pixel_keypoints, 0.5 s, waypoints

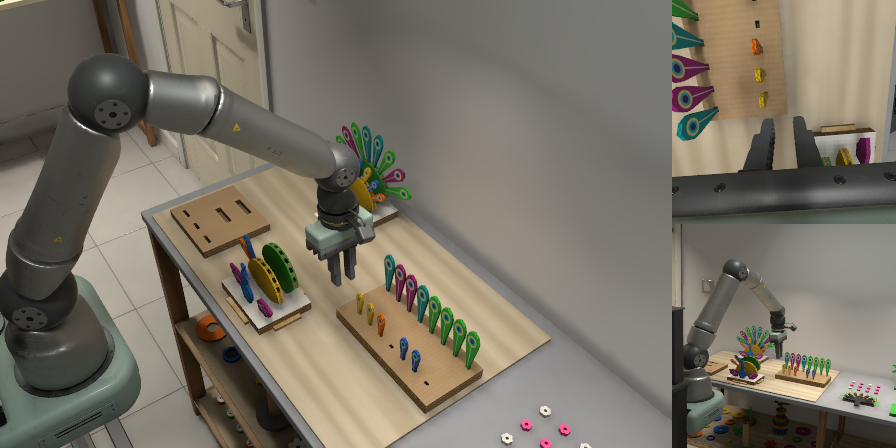R 12 91 1179, 6 81 58, -82 37 -43, 19. Camera 971, 0 -76 -65

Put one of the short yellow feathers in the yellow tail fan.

R536528486543596494525610494
